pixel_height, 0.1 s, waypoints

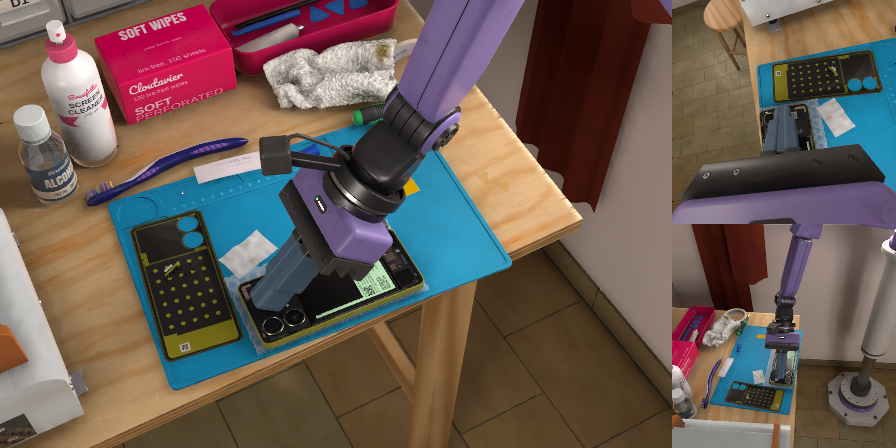R -70 698 465, -60 75 -29, -41 2 91, 0. Camera 730, -1 79 61, 100 2 0

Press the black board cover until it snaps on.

R270285042500500500501
